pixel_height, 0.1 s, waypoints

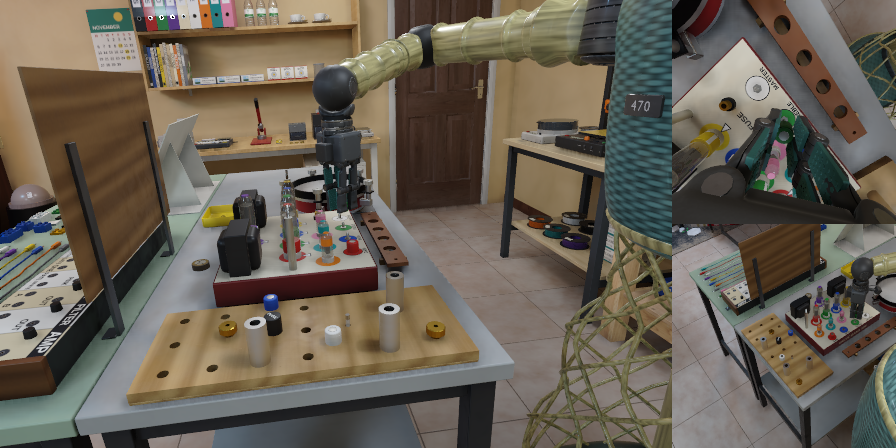R -1 249 851, 1 100 1, 66 0 -75, 19. Base. Camera 361, -2 33 94, 100 6 0

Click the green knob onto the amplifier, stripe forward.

R341205101500500500492 B500500500
